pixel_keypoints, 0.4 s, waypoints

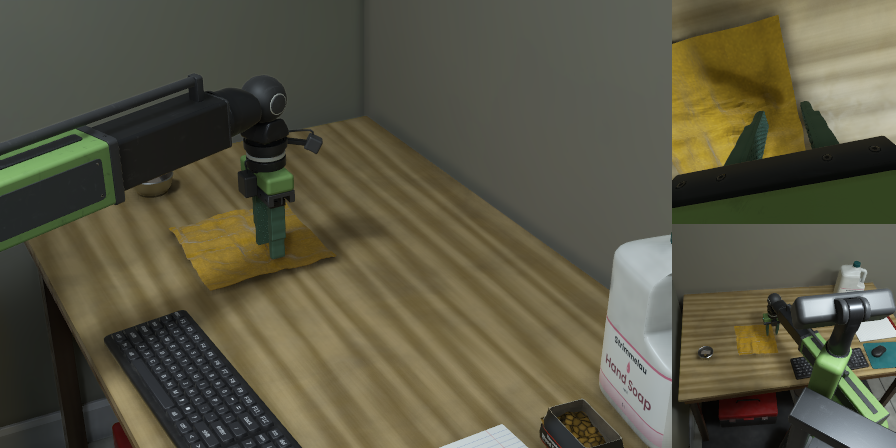R -109 32 1858, 2 88 47, 46 41 -79, 44. Camera 948, -1 -88 -47

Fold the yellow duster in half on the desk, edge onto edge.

R433463509428546508443572508
